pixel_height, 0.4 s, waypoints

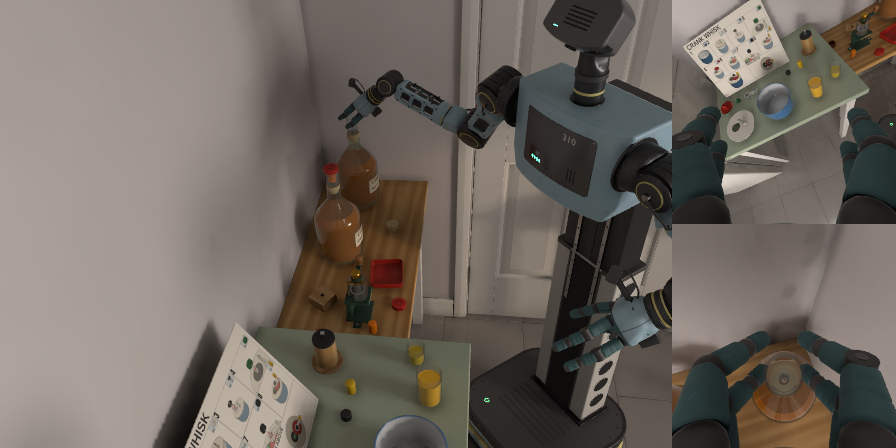R -70 1035 1781, -64 69 34, 47 0 88, 24, tips 19 -20 131, 19 20 131, -19 22 131, -19 -22 131. L 318 859 675, -76 62 19, 49 35 80, 112, tips 19 66 131, 19 -66 131, -19 -66 131, -19 66 131. Base. Camera 1364, -7 64 77, 99 11 0

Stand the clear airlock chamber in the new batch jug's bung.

R347117329500500501536t500482500i500518500m500490494r500512494 L573336505500500500500 B500500500
